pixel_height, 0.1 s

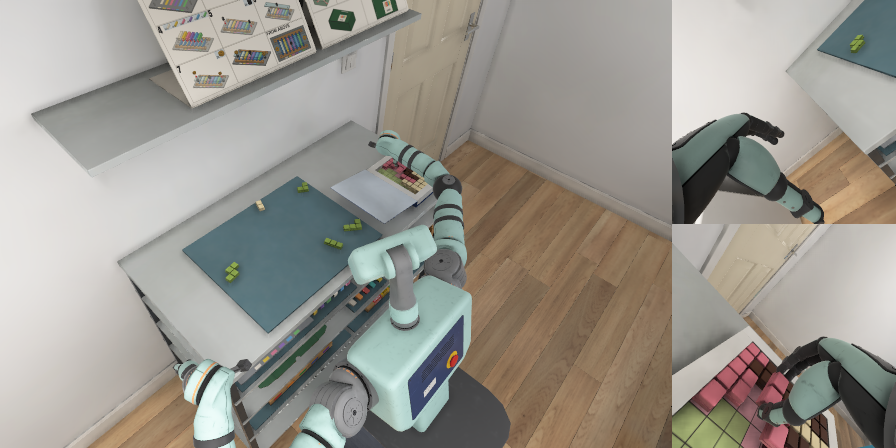R 290 1068 1322, 12 98 12, 67 -17 73, 40, tips 13 12 105, 18 65 105, 3 65 105. L -272 937 365, 0 100 0, 80 0 -61, 81, tips 13 10 103, 18 -89 104, 3 -90 105. Base. Camera 1134, 2 74 67, 100 -3 0

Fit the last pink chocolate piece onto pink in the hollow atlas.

R399159065500500500485t500505499i500497500m500497499 L198384197500500500500 B500500500
